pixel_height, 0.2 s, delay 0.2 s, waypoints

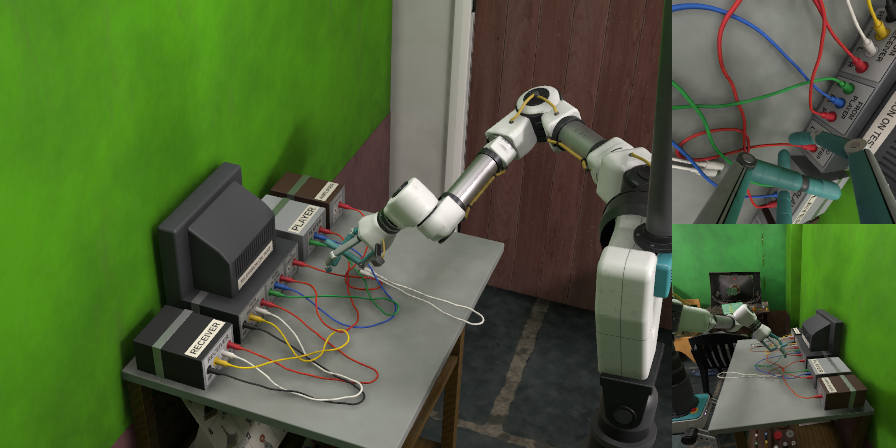R -16 1384 1869, -55 78 29, -70 -62 36, 41, tips 0 53 154, 11 7 200, -12 7 200. Base. Camera 1454, -1 56 83, 100 1 0

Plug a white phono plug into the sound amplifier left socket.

R391267054499521500501i500500500m500500500 B500500500
